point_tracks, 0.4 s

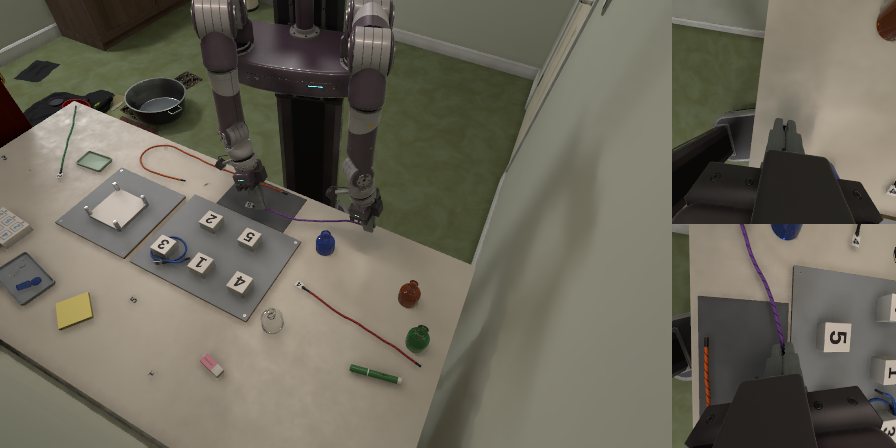R -220 -57 1171, 21 81 54, -22 58 -78, 5. L 94 5 1141, 19 59 79, -45 76 -46, 5. Base. Camera 956, 5 -61 -79
0: (245.6, 166.6, 1.106)
1: (260.9, 201.0, 1.181)
2: (257.7, 205.7, 1.162)
10: (362.7, 197.8, 1.046)
11: (366.5, 228.3, 1.135)
12: (370.2, 221.5, 1.146)
base: (0.000, 0.000, 0.000)

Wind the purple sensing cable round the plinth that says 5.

0: (225.8, 172.9, 1.099)
1: (239.8, 209.2, 1.167)
2: (238.6, 212.5, 1.150)
10: (328.6, 187.1, 1.073)
11: (335.1, 218.7, 1.159)
12: (339.1, 213.8, 1.168)
